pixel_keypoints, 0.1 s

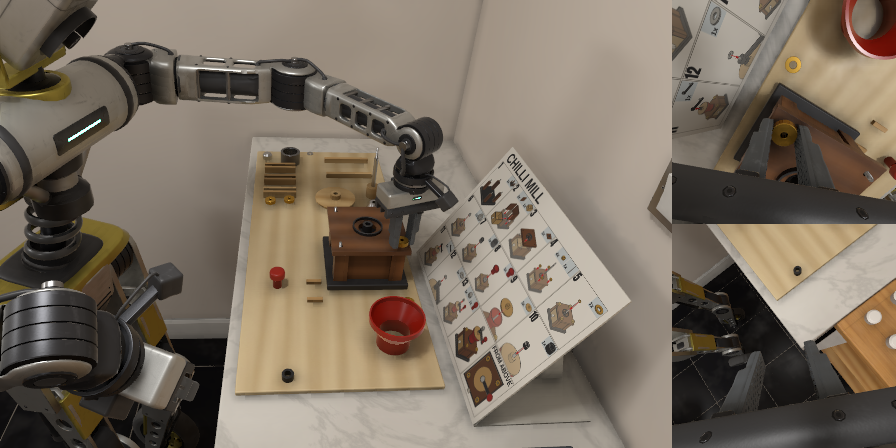R -186 175 572, 13 43 89, 93 25 -26, 42. L 124 28 972, -6 81 58, -92 19 -35, 24. Camera 706, 6 -81 -58

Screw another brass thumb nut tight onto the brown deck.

R277702500 L573440500555520508573523491
